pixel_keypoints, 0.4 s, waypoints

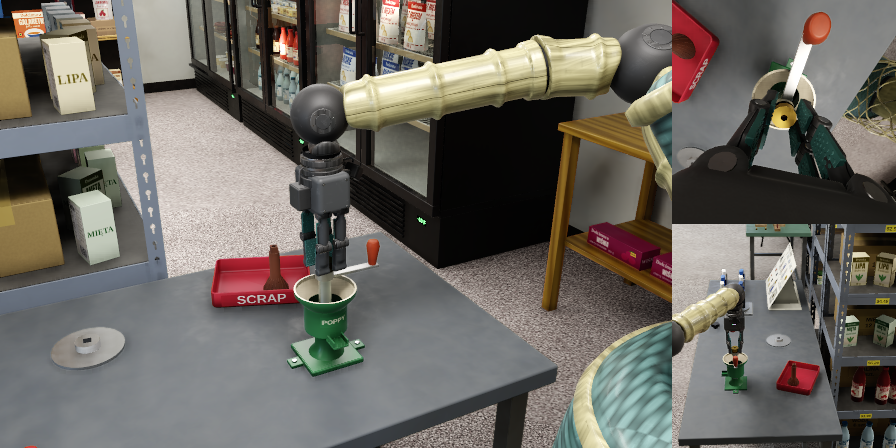R -18 52 1058, 2 91 40, 50 34 -80, 27. Camera 664, -1 -91 -41

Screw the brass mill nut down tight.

R485442500487543491487552508
